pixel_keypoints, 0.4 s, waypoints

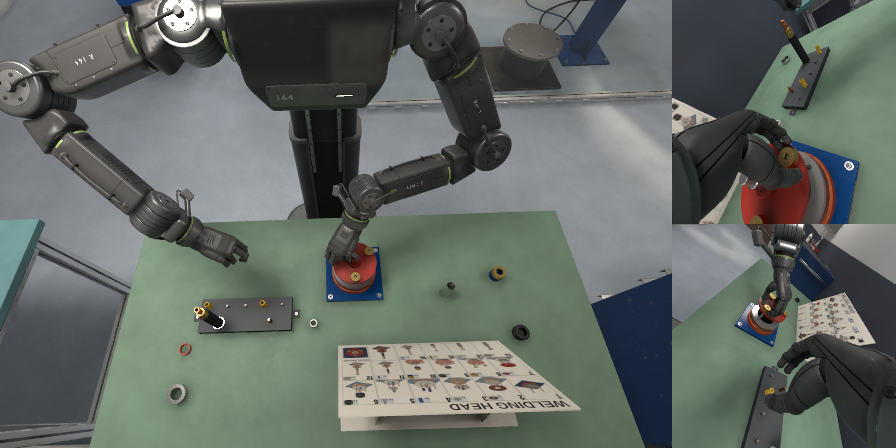R -246 71 795, 2 46 89, 97 20 -13, 37, tips 12 15 105, 20 64 105, 5 64 106, -9 34 55, -18 33 50. L 7 74 886, 1 45 89, 56 -74 36, 33, tips 12 -17 105, 20 -62 105, 5 -62 105, -8 -34 55, -17 -33 50. Base. Camera 936, -2 -46 -89

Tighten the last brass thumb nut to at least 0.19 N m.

R379509500383539501408547499t500500500m500499500r500500499l500500500 L503501509507522507501543507t500500500i499500500m500500500r500500500l499500500 B500500500
